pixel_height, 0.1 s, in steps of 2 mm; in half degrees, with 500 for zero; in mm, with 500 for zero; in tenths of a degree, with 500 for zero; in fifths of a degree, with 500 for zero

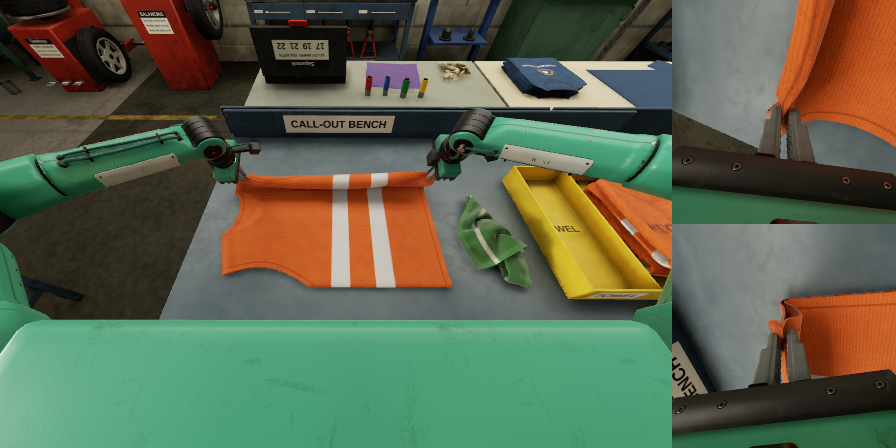R 293 487 513, 0 93 37, 0 37 -93, 8. L -298 506 518, -1 93 37, 0 37 -93, 7. Base. Head 0 56. Camera 1396, 0 83 56, 100 0 0

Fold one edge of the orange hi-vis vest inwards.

R430178450510500500498 L241178442509500501493 B500500500
